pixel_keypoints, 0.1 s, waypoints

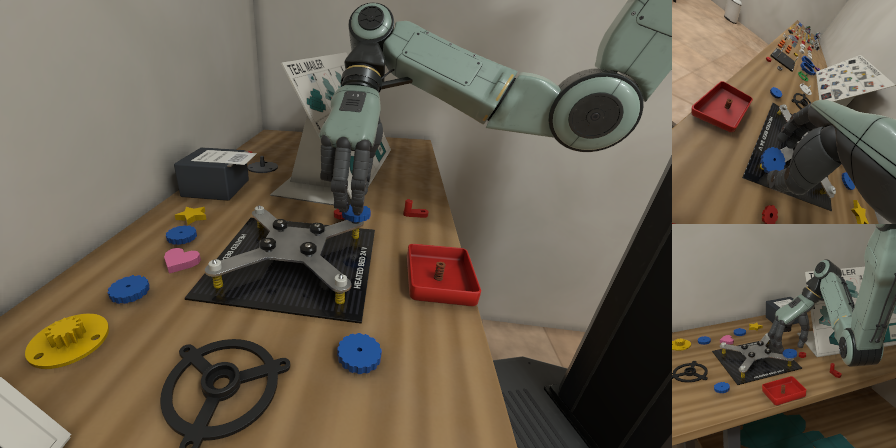R 34 -48 578, -2 88 47, -31 44 -84, 52, tips 19 21 149, 31 92 150, 8 92 150, -13 48 79. Camera 317, 2 -88 -48

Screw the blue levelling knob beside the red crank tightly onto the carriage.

R524361516522459511516483517t500500500i500500500r500500500
